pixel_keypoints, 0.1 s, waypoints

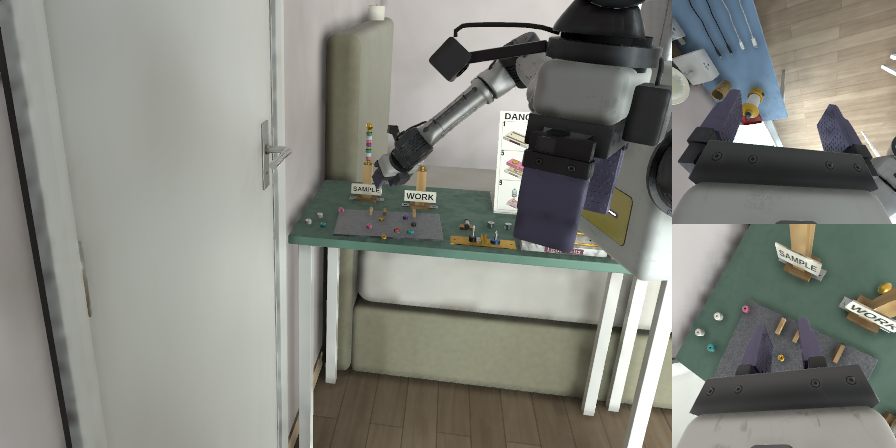R 130 -121 1655, -36 40 84, 88 -15 45, 34. L 167 -11 442, -8 93 35, 57 -25 78, 94. Camera 598, 2 -93 -36

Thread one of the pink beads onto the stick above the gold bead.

R548403512518438509535433510 L769218498750451499707506498
